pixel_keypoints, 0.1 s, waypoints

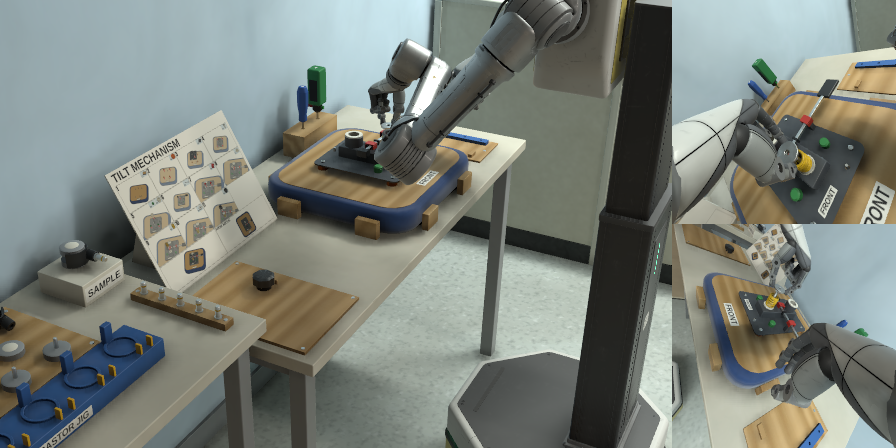R 353 -317 2547, 0 88 47, -98 9 -17, 26, tips 15 29 134, 26 72 136, 7 72 135, -11 43 71. L 133 -254 2413, 0 88 47, 52 40 -75, 19, tips 15 -26 134, 16 -75 135, 7 -48 68, -12 -47 60. Base. Camera 1116, 0 -88 -48

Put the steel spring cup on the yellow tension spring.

R633258500639321500621323500t500499499i500500500m500500500r500500500 L552283500553353503549348498t499489498i501510498m500500500r500500500 B500500500
